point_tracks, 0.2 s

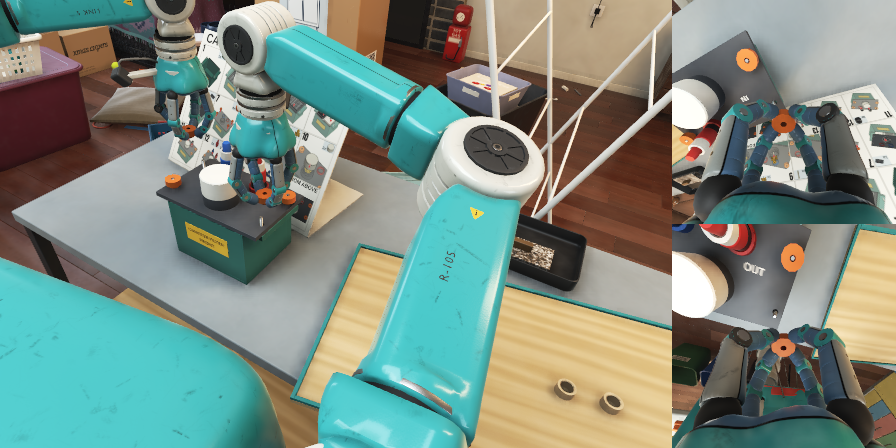R -101 -44 634, -6 78 63, 55 55 -63, 20, tips 0 -16 122, 16 0 122, 0 17 123, -17 0 122. L -254 -163 763, -7 77 63, -99 -15 7, 19, tips 0 16 122, 17 0 122, 0 -17 122, -16 0 122. Base. Camera 566, 6 -77 -63
0: (261.0, 114.2, 0.559)
1: (258.2, 185.4, 0.647)
2: (270.7, 199.5, 0.622)
3: (0.000, -0.016, 0.122)
4: (0.016, 0.000, 0.122)
5: (0.000, 0.017, 0.123)
6: (-0.017, 0.000, 0.122)
10: (176.7, 57.9, 0.687)
11: (176.4, 126.6, 0.764)
12: (198.5, 129.8, 0.761)
13: (0.000, 0.016, 0.122)
14: (0.017, 0.000, 0.122)
15: (0.000, -0.017, 0.122)
16: (-0.016, 0.000, 0.122)
base: (0.000, 0.000, 0.000)

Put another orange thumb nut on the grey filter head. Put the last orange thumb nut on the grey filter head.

0: (255.8, 114.8, 0.573)
1: (255.1, 186.9, 0.656)
2: (264.5, 194.9, 0.642)
3: (0.000, -0.008, 0.119)
4: (0.007, 0.000, 0.118)
5: (0.000, 0.005, 0.117)
6: (-0.007, 0.000, 0.117)
10: (186.9, 63.8, 0.688)
11: (189.1, 133.2, 0.763)
12: (203.9, 133.9, 0.765)
13: (0.000, 0.010, 0.119)
14: (0.008, 0.000, 0.118)
15: (0.000, -0.006, 0.117)
16: (-0.006, 0.000, 0.117)
